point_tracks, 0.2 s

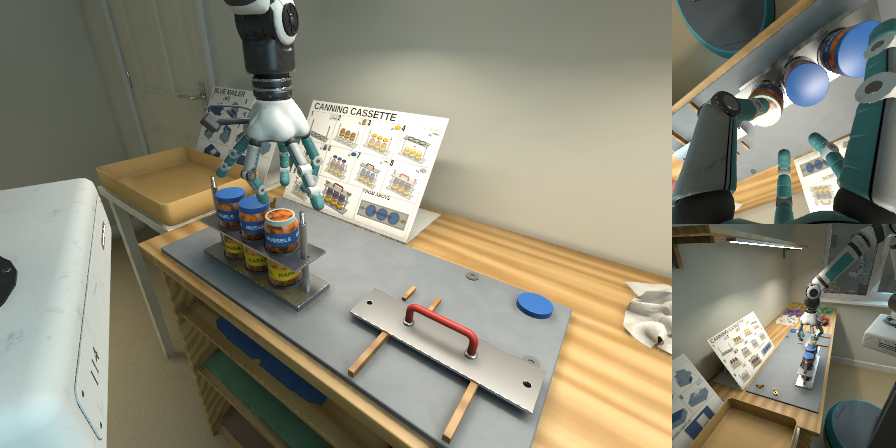R -96 -64 597, 0 87 49, 59 -39 71, 67, tips 0 -41 147, 112 -36 129, 24 34 147, -24 34 147, -112 -36 129. Base. Camera 1252, -1 -88 -48
0: (274.1, 115.8, 0.538)
1: (261.7, 194.6, 0.566)
2: (296.6, 178.8, 0.627)
3: (0.000, -0.041, 0.147)
4: (0.112, -0.036, 0.129)
5: (0.024, 0.034, 0.147)
6: (-0.024, 0.034, 0.147)
7: (-0.112, -0.036, 0.129)
base: (0.000, 0.000, 0.000)

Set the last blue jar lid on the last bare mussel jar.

0: (312.8, 112.7, 0.523)
1: (298.2, 194.0, 0.550)
2: (330.5, 177.9, 0.611)
4: (0.113, -0.036, 0.129)
6: (-0.025, 0.034, 0.147)
